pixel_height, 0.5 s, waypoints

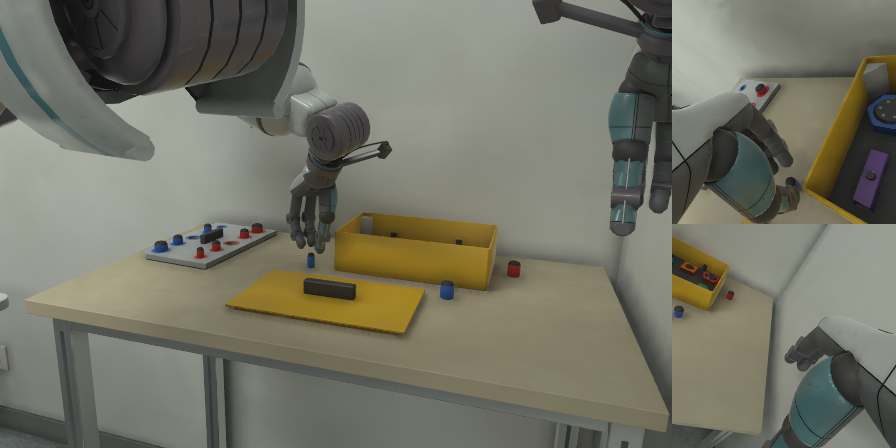R 309 114 544, 0 100 0, 58 0 81, 119, tips 21 -14 152, 30 130 154, 6 130 155. L -39 295 1019, 0 100 0, 53 0 -85, 24, tips 21 -36 153, 30 -80 154, 6 -81 154. Base. Camera 351, 0 25 97, 100 -2 0

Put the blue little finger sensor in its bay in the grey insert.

R633204237 L313251031500498501502t501502500i500499500m500500501 B500500500
